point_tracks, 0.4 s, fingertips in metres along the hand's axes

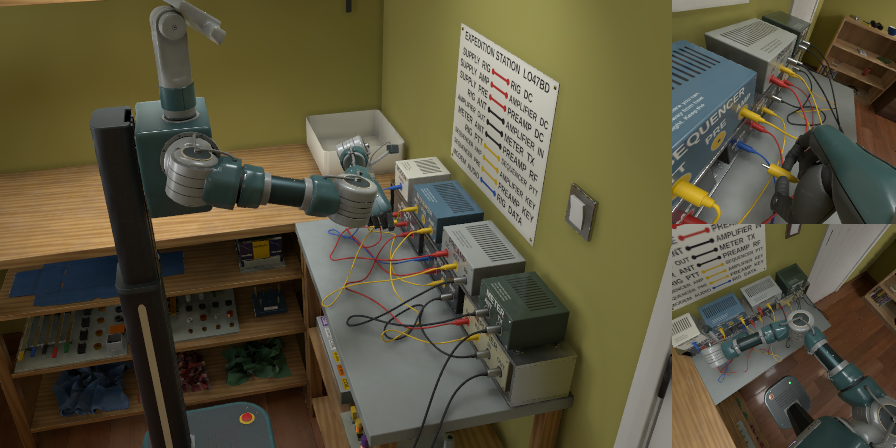R 141 8 1768, 30 73 61, 24 56 -79, 0, tips 18 35 105, 19 56 107, 7 45 63, -10 43 56, -22 42 51. Base. Camera 1031, -1 -86 -51
0: (376.0, 191.8, 1.695)
1: (386.7, 224.0, 1.776)
2: (389.0, 228.3, 1.760)
3 thumb: (0.018, 0.035, 0.105)
4 index: (0.019, 0.056, 0.107)
5 middle: (0.007, 0.045, 0.063)
6 ring: (-0.010, 0.043, 0.056)
7 little: (-0.022, 0.042, 0.051)
base: (0.000, 0.000, 0.000)

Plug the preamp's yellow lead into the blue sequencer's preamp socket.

0: (377.8, 191.6, 1.698)
1: (388.5, 223.8, 1.779)
2: (390.8, 228.1, 1.763)
3 thumb: (0.019, 0.043, 0.102)
4 index: (0.021, 0.047, 0.102)
5 middle: (0.007, 0.046, 0.062)
6 ring: (-0.010, 0.043, 0.055)
